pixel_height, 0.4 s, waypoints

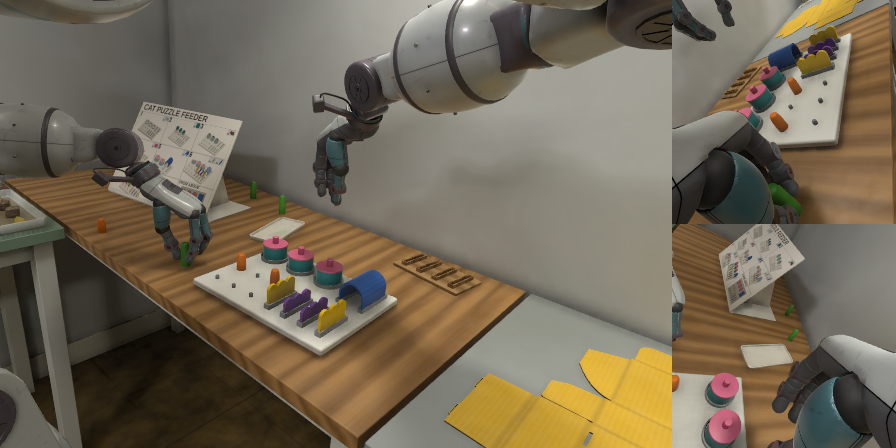R 13 268 894, 0 100 1, -33 -1 94, 30, tips 21 33 154, 33 83 155, 9 83 155. L -298 442 930, 6 100 1, -100 6 3, 9, tips 21 -44 153, 34 -73 155, 9 -73 154. Base. Camera 473, 3 35 94, 100 -8 0

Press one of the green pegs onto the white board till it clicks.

R331190206i500500500m500500500 L188244057500500500491t502480493i498511496m500509496 B500500500
